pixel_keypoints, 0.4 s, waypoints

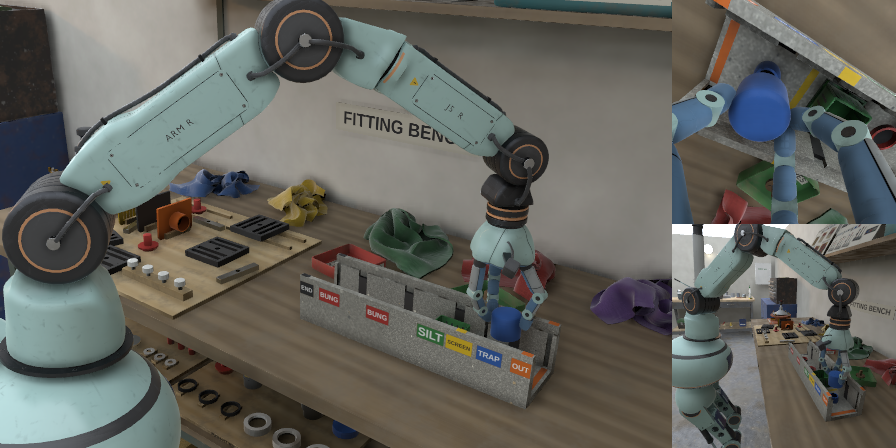R 246 135 1038, -3 93 37, -81 -24 54, 31, tips 0 -49 147, 8 6 148, -9 6 147. Base. Camera 616, 2 -93 -37

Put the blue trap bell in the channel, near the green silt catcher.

R661567518664675522642664514t500513498i496492497m505493496 B500500500
